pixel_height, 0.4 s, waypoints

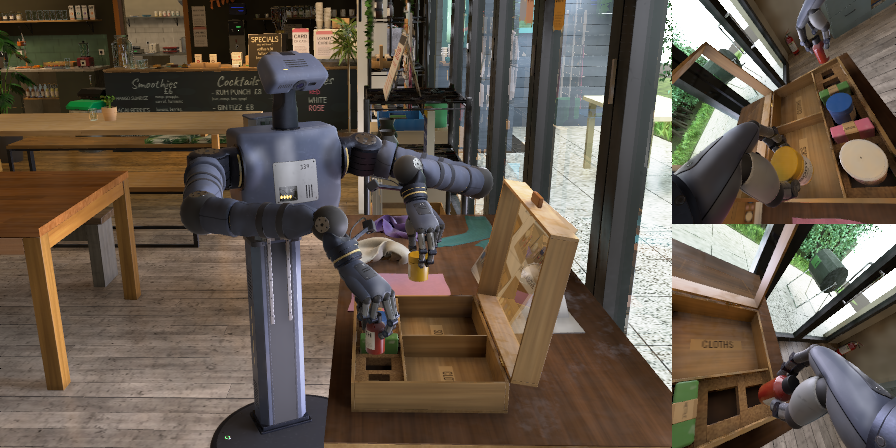R 67 583 1189, 0 100 0, 74 0 -67, 31, tips 14 24 124, 23 70 125, 6 70 125, -10 43 56, -22 42 51. L 191 560 1513, 0 100 0, -32 0 95, 43, tips 16 -18 124, 24 -76 125, 7 -75 125, -10 -43 56, -22 -42 51. Base. Camera 743, 0 30 95, 100 2 0

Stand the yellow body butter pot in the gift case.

R378350112499500500485t501513497i499493498m501495499r500500500l500500500 L418257184500502500486t502487498i500508499m500506499r500500500l500500500 B500500500
